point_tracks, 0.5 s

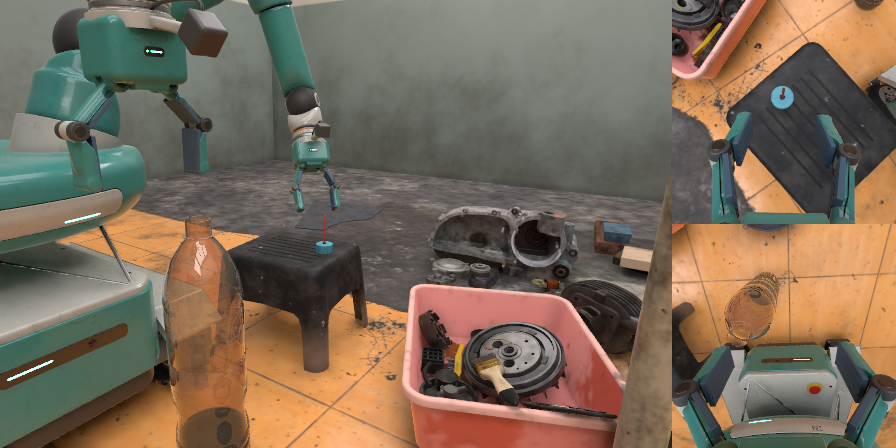R -171 -39 416, -1 96 27, -56 22 -80, 96. L -37 -39 929, 15 95 -27, -95 6 -32, 62. Camera 487, 1 -96 -27
0: (132.9, 38.9, 0.384)
1: (198.3, 172.0, 0.463)
2: (83.6, 190.4, 0.370)
10: (308.7, 150.0, 0.961)
11: (297.2, 204.8, 0.916)
12: (335.9, 202.8, 0.942)

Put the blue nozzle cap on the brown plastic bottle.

0: (133.1, 39.2, 0.384)
1: (198.4, 172.2, 0.463)
2: (83.7, 190.5, 0.370)
10: (309.0, 158.3, 0.970)
11: (297.0, 212.1, 0.922)
12: (336.1, 209.8, 0.944)
